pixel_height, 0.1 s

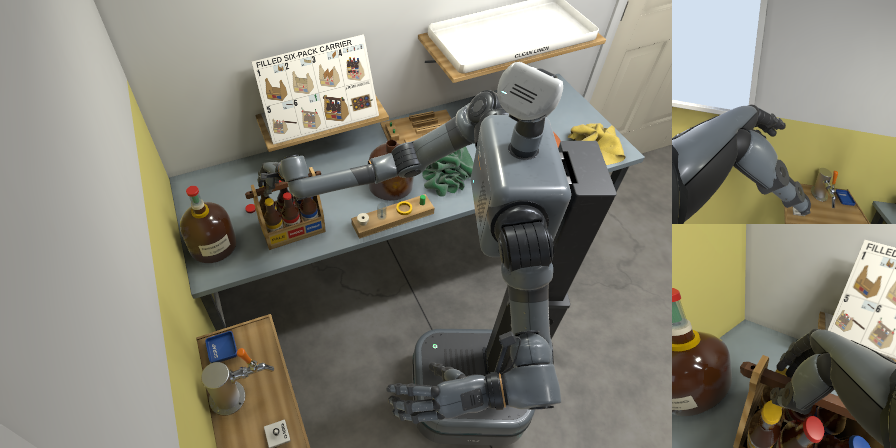R -316 1324 1256, -39 92 -8, -32 -5 95, 27, tips 17 25 123, 25 68 125, 6 69 124, -13 40 66. L 94 1011 434, -67 55 49, 72 34 60, 96, tips 17 13 122, 29 -106 123, 6 -107 125, -18 -107 121. Base. Camera 1565, -4 77 63, 100 6 0

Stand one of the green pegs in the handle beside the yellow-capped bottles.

R263185251500500500501t500499500i500500500m500501500r500500500 L414380554
